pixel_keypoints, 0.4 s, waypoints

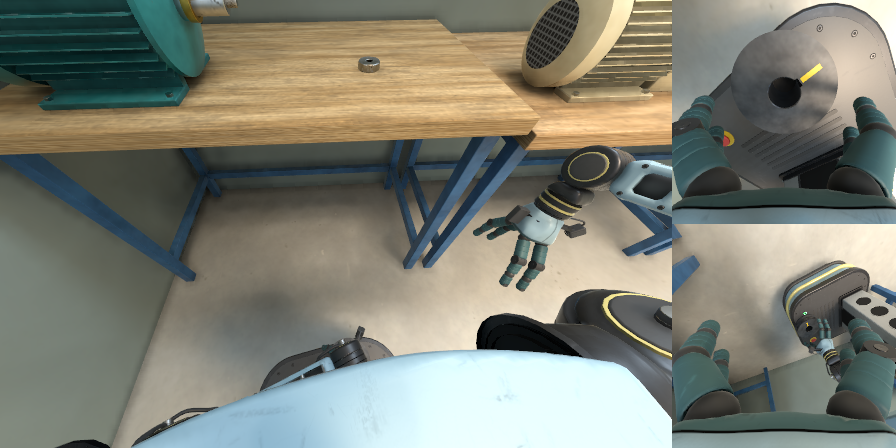R 357 72 498, -27 73 63, -12 63 -77, 112, tips 19 -73 127, 19 73 127, -19 73 127, -19 -73 127. L 30 395 614, 0 57 82, 91 34 -24, 112, tips 19 77 124, 19 -77 124, -19 -77 124, -19 77 125. Base. Head -14 55. Camera 1061, 0 -57 -82

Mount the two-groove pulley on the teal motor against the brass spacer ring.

R704486501i500500500m500501500r500500500 L513709463533731469488695470t500500500i500500500m500500500r500500500
